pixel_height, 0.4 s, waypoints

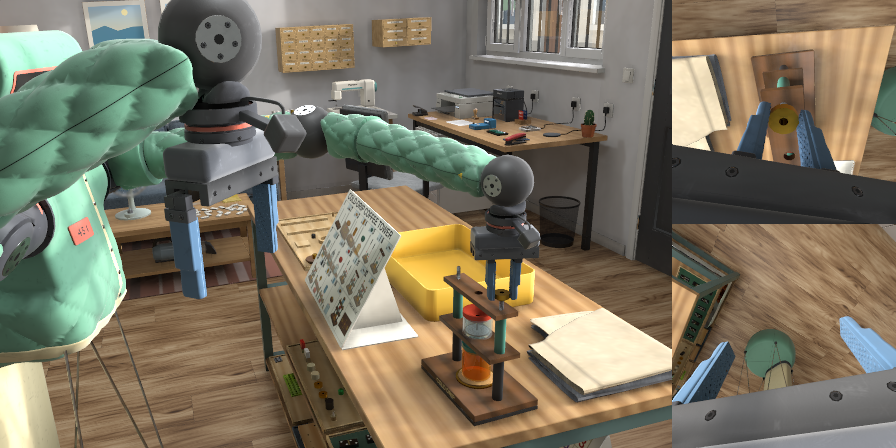R -110 223 564, 0 100 0, -45 0 -89, 110. L 279 491 1030, 0 100 0, -100 0 1, 29. Base. Camera 742, -1 32 95, 100 5 0

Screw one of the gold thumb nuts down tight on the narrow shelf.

R232259520 L501299235500513500471 B500500500
